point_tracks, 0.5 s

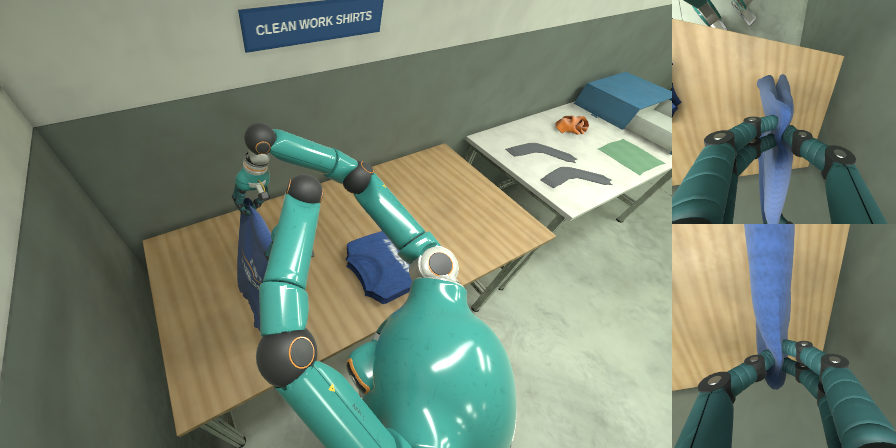R -249 -45 895, -32 65 69, -79 22 -57, 2, tips 0 -17 145, 12 3 146, -12 2 147. L -137 90 790, -32 66 68, -79 21 -57, 2, tips 0 5 144, 12 -13 146, -12 -14 146. Base. Camera 1099, 4 -64 -76
0: (252.6, 175.1, 0.812)
1: (250.5, 206.4, 0.901)
2: (243.1, 207.9, 0.889)
3: (0.000, -0.017, 0.145)
4: (0.012, 0.003, 0.146)
5: (-0.012, 0.002, 0.147)
10: (290.8, 228.3, 0.708)
11: (276.1, 260.4, 0.784)
12: (283.8, 258.0, 0.796)
13: (0.000, 0.005, 0.144)
14: (0.012, -0.013, 0.146)
15: (-0.012, -0.014, 0.146)
base: (0.000, 0.000, 0.000)

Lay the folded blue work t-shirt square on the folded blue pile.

0: (253.3, 174.9, 0.813)
1: (250.7, 206.3, 0.901)
2: (244.0, 207.6, 0.890)
3: (0.000, 0.011, 0.130)
4: (0.012, -0.018, 0.134)
5: (-0.012, -0.020, 0.134)
10: (291.6, 228.0, 0.709)
11: (277.0, 260.1, 0.785)
12: (284.1, 257.9, 0.796)
13: (0.000, -0.019, 0.128)
14: (0.012, 0.007, 0.137)
15: (-0.012, 0.005, 0.137)
base: (-0.116, -0.070, -0.059)
